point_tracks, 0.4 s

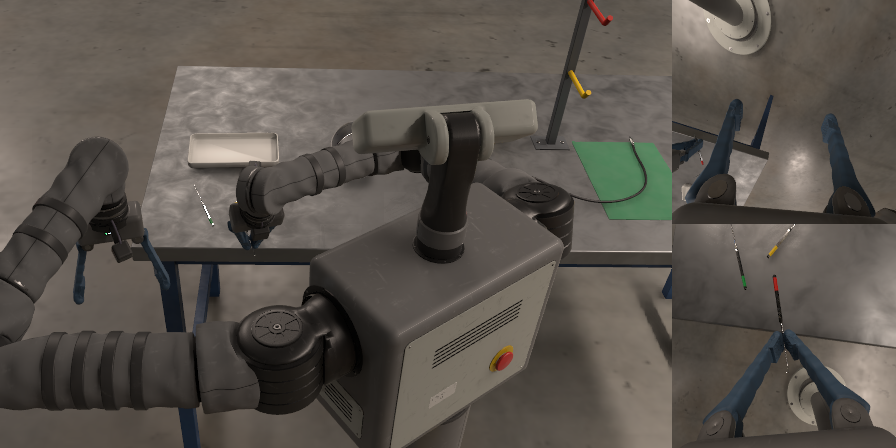R -179 35 1589, -19 38 91, 95 -17 27, 0. L -358 105 1274, -4 77 64, -96 15 -24, 124. Camera 1090, 4 -77 -64
0: (254.6, 217.4, 1.480)
1: (244.6, 240.6, 1.586)
2: (254.1, 238.9, 1.592)
10: (110.4, 231.7, 1.197)
11: (76.2, 293.2, 1.257)
12: (164.6, 278.9, 1.291)

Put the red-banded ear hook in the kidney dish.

0: (279.5, 183.3, 1.537)
1: (271.5, 207.3, 1.646)
2: (280.8, 206.5, 1.649)
10: (110.6, 231.5, 1.197)
11: (76.4, 293.1, 1.257)
12: (164.8, 278.7, 1.291)
